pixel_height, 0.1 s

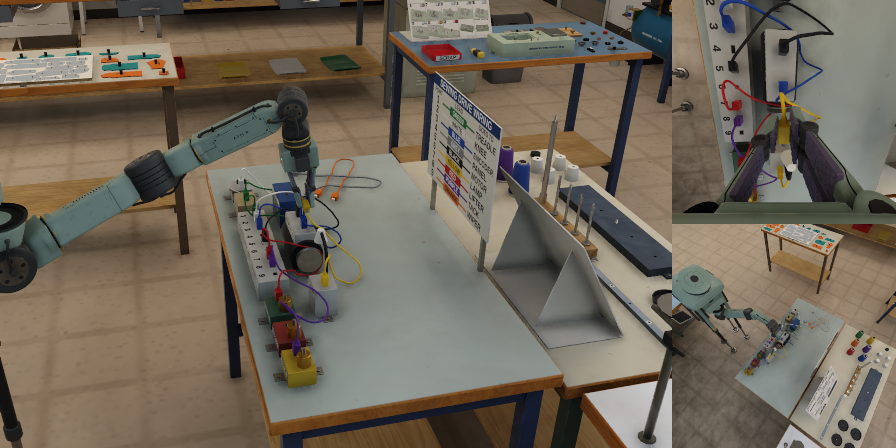R -65 853 1659, 10 99 8, 96 -12 26, 14. Base. Camera 1060, 1 49 87, 100 -1 0

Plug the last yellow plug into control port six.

R299196210505514490494 B500500500
